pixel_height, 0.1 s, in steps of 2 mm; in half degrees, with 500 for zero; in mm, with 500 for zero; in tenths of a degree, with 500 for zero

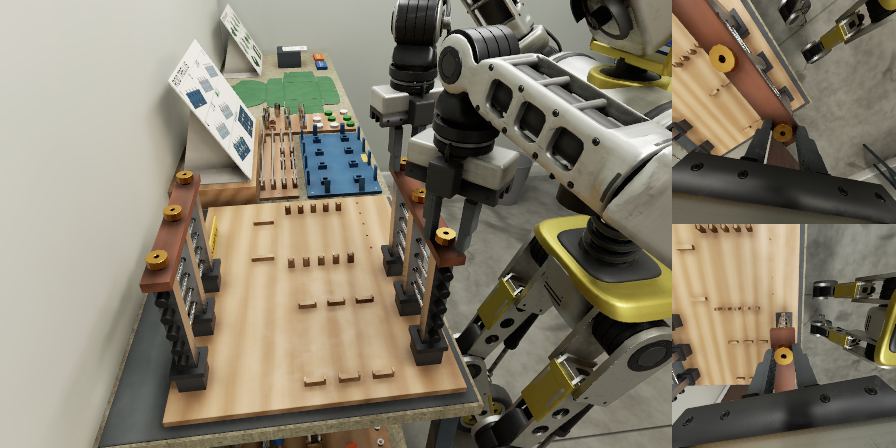R 109 319 638, 0 100 0, 94 0 33, 24. L 136 320 437, 0 100 0, 76 0 -65, 34. Base. Camera 1419, 0 57 82, 100 1 0

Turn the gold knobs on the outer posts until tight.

R404160550500504500510 L446233549500445500500
